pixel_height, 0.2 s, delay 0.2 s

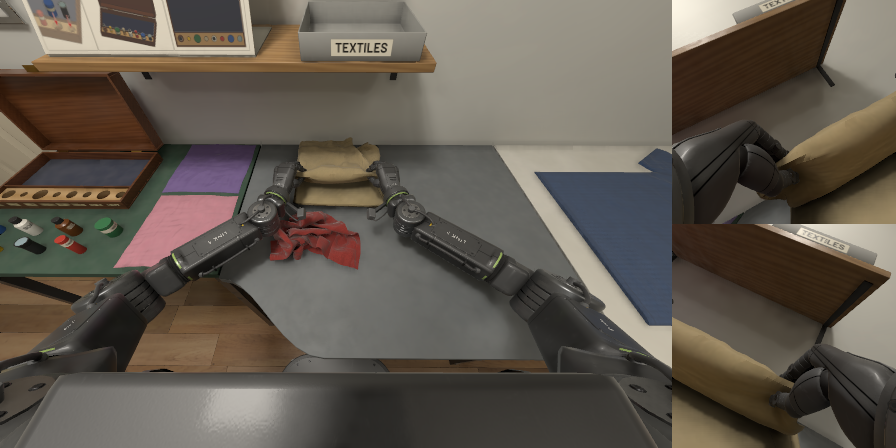R 102 454 507, -34 58 74, 0 -79 62, 3, tips 14 30 105, 18 46 107, 8 46 107, -10 37 101, -24 40 92. L -100 455 509, 34 58 74, 0 79 -62, 3, tips 14 -29 104, 19 -45 106, 7 -44 106, -11 -40 102, -23 -40 92. Base. Head 0 54. Camera 534, 0 82 58, 100 0 0

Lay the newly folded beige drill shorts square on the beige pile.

R369183058491500500497t504536480i498476488m496487493r501499499l500500500 L301182058491500500497t503465481i496523489m497510493r501506498l500500500 B500500500
